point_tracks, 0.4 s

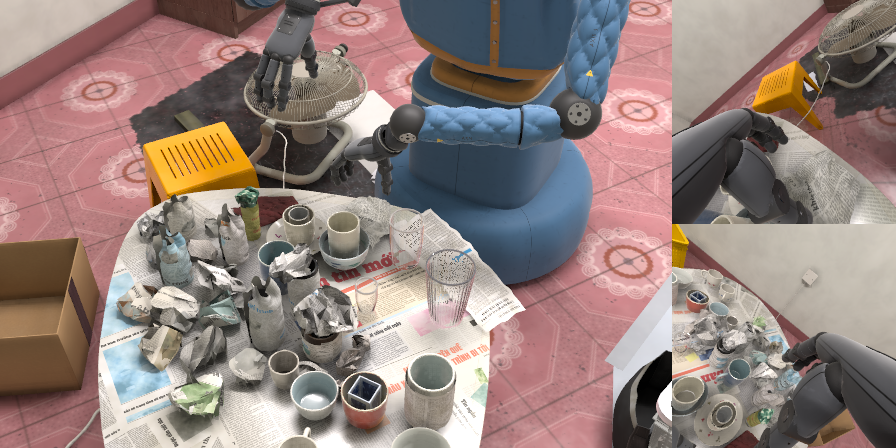R -76 -253 1450, 3 73 68, -55 58 -60, 96, tips 17 -13 122, 29 106 124, 6 107 125, -18 107 121. L 63 -91 1639, 3 74 68, 83 36 -42, 80, tips 17 2 123, 28 -95 124, 6 -95 125, -17 -96 121. Camera 1160, -3 -73 -68
0: (289.6, 27.6, 1.368)
1: (312.0, 71.5, 1.484)
2: (275.3, 101.4, 1.415)
3: (0.017, -0.013, 0.122)
4: (0.029, 0.106, 0.124)
5: (0.006, 0.107, 0.125)
6: (-0.018, 0.107, 0.121)
10: (364.9, 132.7, 1.558)
11: (385.7, 187.5, 1.618)
12: (345.0, 171.5, 1.661)
13: (0.017, 0.002, 0.123)
14: (0.028, -0.095, 0.124)
15: (0.006, -0.095, 0.125)
16: (-0.017, -0.096, 0.121)

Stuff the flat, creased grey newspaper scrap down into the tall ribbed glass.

0: (289.8, 39.6, 1.382)
1: (312.2, 81.7, 1.499)
2: (276.0, 112.2, 1.430)
10: (364.6, 141.2, 1.573)
11: (385.4, 195.0, 1.633)
12: (345.1, 178.9, 1.676)
15: (0.006, -0.094, 0.125)
